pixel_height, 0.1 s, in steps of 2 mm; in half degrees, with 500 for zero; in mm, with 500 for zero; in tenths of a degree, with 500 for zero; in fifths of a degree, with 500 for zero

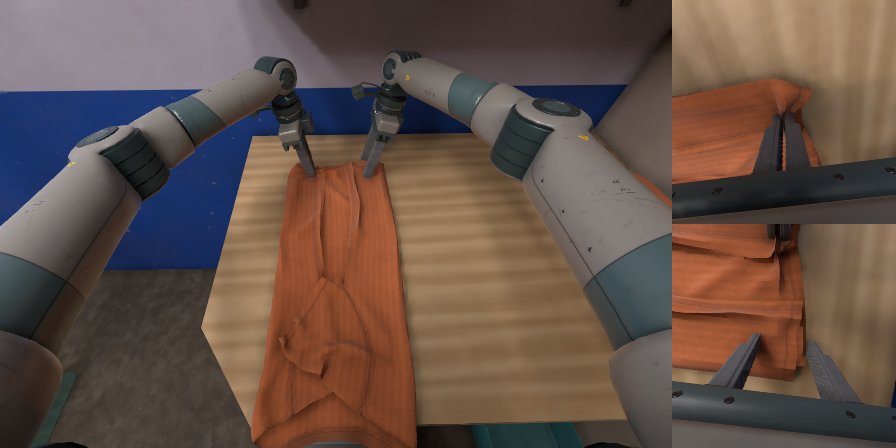R 87 530 657, -23 97 -5, 0 5 100, 68. L -69 528 629, 22 97 0, 0 0 100, 5. Base. Head 0 50. Camera 1348, 0 77 64, 100 0 0

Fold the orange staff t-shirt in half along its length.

R366164408500501500500 L310170409500500500495 B500500500
